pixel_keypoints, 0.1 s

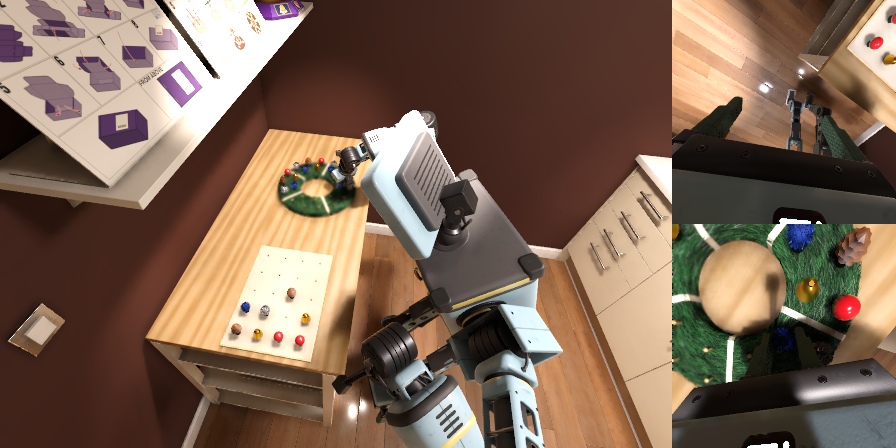R 13 -183 1464, -22 42 88, 79 -45 41, 31. L 82 352 676, -3 68 73, -18 -73 66, 110. Base. Camera 1837, 3 -68 -73

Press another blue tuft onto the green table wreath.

R508421508500444511503442503 L544713501 B500500500
